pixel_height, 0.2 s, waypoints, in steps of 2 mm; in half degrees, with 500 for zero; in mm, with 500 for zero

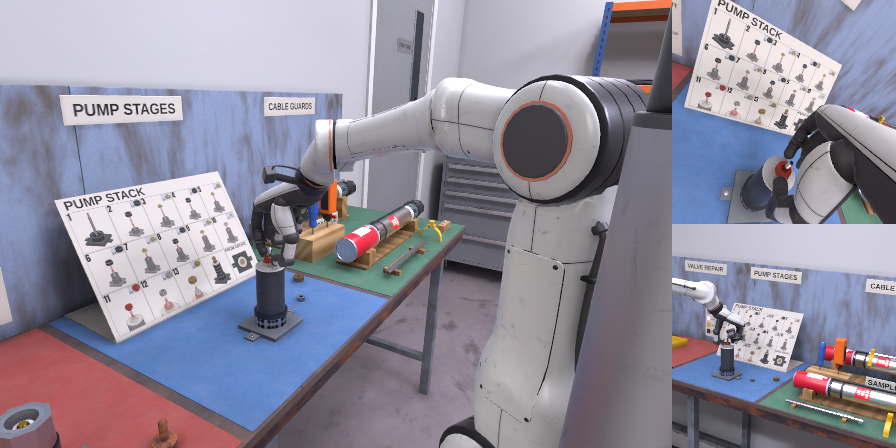R -126 332 804, -11 99 -3, -61 -4 79, 17, tips 24 39 154, 24 94 157, 9 61 102, -14 57 90, -31 56 81. Camera 1281, 1 30 96, 100 -3 0

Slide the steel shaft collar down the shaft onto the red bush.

R270255480500500500499t500500500i500499499m499501502r500500504l501499503
